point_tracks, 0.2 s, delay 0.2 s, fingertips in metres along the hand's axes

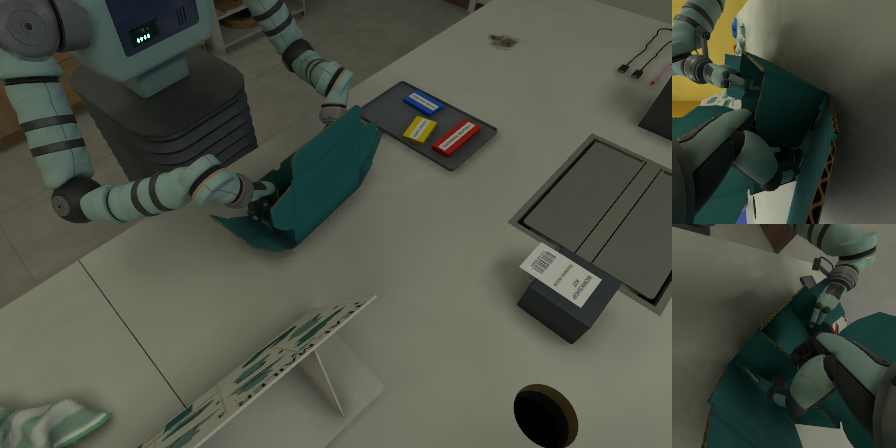R -141 -18 892, 15 68 72, 65 -61 45, 0, tips 17 30 90, 16 42 91, 5 38 50. L 6 -118 974, 45 79 42, 66 -61 44, 0, tips 16 -30 91, 16 -42 92, 6 -38 50. Base. Camera 1470, -3 -61 -79
0: (252.7, 171.2, 0.806)
1: (265.4, 217.4, 0.887)
2: (272.2, 211.8, 0.896)
3 thumb: (0.017, 0.030, 0.090)
4 index: (0.016, 0.042, 0.091)
5 middle: (0.005, 0.038, 0.050)
10: (313.1, 126.8, 0.924)
11: (340.3, 170.0, 0.978)
12: (334.7, 174.7, 0.970)
13 thumb: (0.016, -0.030, 0.091)
14 index: (0.016, -0.042, 0.092)
15 middle: (0.006, -0.038, 0.050)
base: (0.000, 0.000, 0.000)

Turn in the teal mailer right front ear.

0: (255.3, 178.5, 0.818)
1: (268.1, 223.9, 0.898)
2: (274.8, 218.3, 0.907)
3 thumb: (0.017, 0.046, 0.080)
4 index: (0.019, 0.028, 0.080)
5 middle: (0.006, 0.038, 0.053)
10: (308.6, 130.6, 0.943)
11: (340.8, 171.6, 0.981)
12: (335.3, 176.4, 0.972)
13 thumb: (0.019, -0.048, 0.079)
14 index: (0.019, -0.029, 0.081)
15 middle: (0.005, -0.038, 0.053)
